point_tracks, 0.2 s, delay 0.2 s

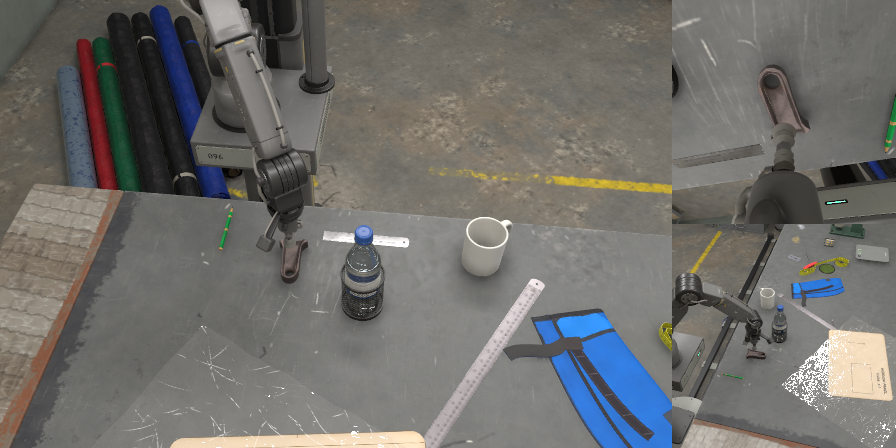R -91 38 1345, 2 65 76, -99 -9 9, 40. Base. Camera 1104, -2 -65 -76
0: (284.3, 201.8, 1.253)
1: (303.8, 243.8, 1.342)
2: (273.9, 241.1, 1.348)
base: (0.000, 0.000, 0.000)

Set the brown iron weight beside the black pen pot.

0: (285.3, 208.9, 1.267)
1: (304.5, 250.0, 1.355)
2: (274.9, 247.4, 1.361)
